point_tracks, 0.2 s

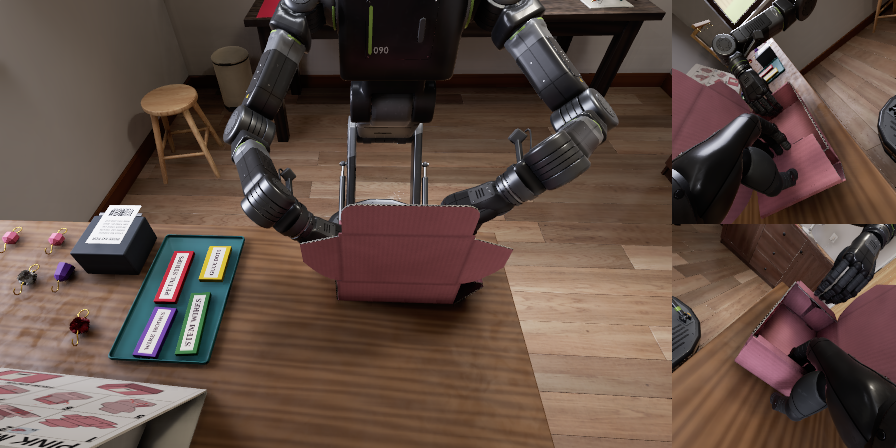R 4 79 796, 8 68 73, 100 -4 -7, 28, tips 15 26 124, 21 69 126, 4 69 125, -13 69 121, -27 71 110. L 229 18 740, -3 67 74, 100 3 0, 29, tips 15 -25 124, 21 -69 126, 4 -69 125, -13 -69 122, -27 -71 109. Base. Camera 1454, -4 -67 -74
0: (331.9, 221.7, 0.708)
1: (325.4, 261.0, 0.798)
2: (348.3, 260.3, 0.794)
3: (0.015, 0.026, 0.124)
4: (0.021, 0.069, 0.126)
5: (0.004, 0.069, 0.125)
6: (-0.013, 0.069, 0.121)
7: (-0.027, 0.071, 0.110)
10: (470.8, 186.4, 0.651)
11: (465.3, 232.8, 0.740)
12: (440.4, 231.9, 0.740)
13: (0.015, -0.025, 0.124)
14: (0.021, -0.069, 0.126)
15: (0.004, -0.069, 0.125)
16: (-0.013, -0.069, 0.122)
17: (-0.027, -0.071, 0.109)
base: (0.000, 0.000, 0.000)

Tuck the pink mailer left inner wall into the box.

0: (332.6, 221.6, 0.709)
1: (327.1, 260.7, 0.798)
2: (347.7, 260.3, 0.795)
3: (0.015, 0.029, 0.124)
4: (0.021, 0.066, 0.126)
5: (0.004, 0.068, 0.125)
6: (-0.013, 0.063, 0.121)
7: (-0.027, 0.065, 0.110)
10: (479.1, 187.6, 0.648)
11: (469.4, 234.3, 0.738)
12: (442.4, 232.0, 0.736)
13: (0.015, -0.022, 0.124)
14: (0.021, -0.071, 0.126)
15: (0.004, -0.071, 0.125)
16: (-0.013, -0.072, 0.122)
17: (-0.027, -0.074, 0.109)
